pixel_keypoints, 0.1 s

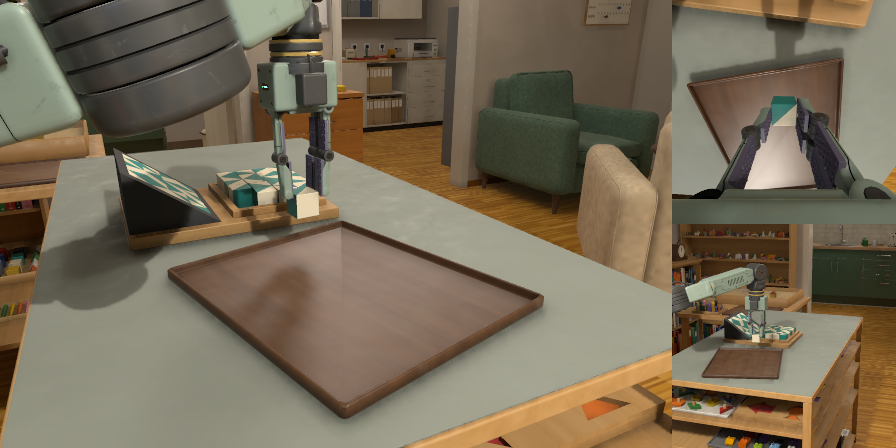R -44 -55 677, 2 95 33, 87 -18 47, 31. Base. Camera 272, -2 -94 -33

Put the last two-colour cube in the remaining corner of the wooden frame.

R455277511442422517476417504 B500500500
